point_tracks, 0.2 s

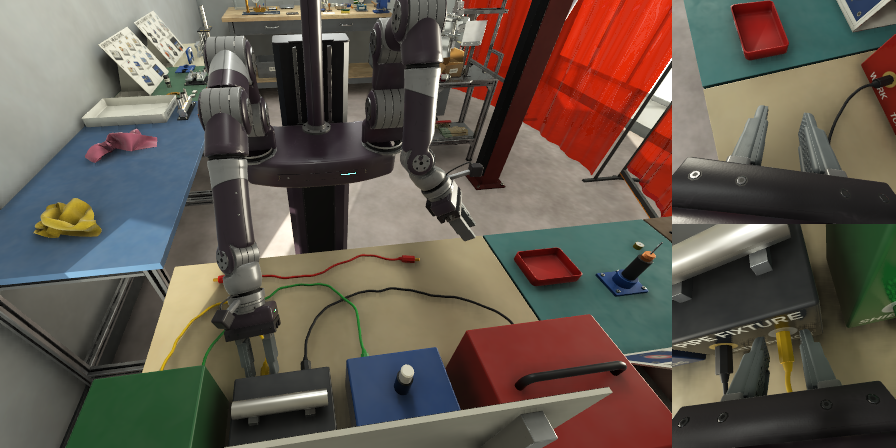R -141 279 601, 21 98 1, -98 20 3, 36. L 320 12 765, 64 69 34, -32 64 -70, 36. Base. Camera 1538, 0 -73 -68
0: (248.3, 307.9, 0.599)
1: (275.5, 366.3, 0.600)
2: (247.3, 371.8, 0.602)
10: (440.7, 192.4, 0.724)
11: (466.3, 235.7, 0.745)
12: (466.9, 220.8, 0.784)
base: (0.000, 0.000, 0.000)

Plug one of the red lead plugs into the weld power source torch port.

0: (248.0, 307.6, 0.599)
1: (275.3, 366.1, 0.600)
2: (247.0, 371.6, 0.601)
10: (440.6, 192.3, 0.724)
11: (466.2, 235.6, 0.745)
12: (466.8, 220.7, 0.784)
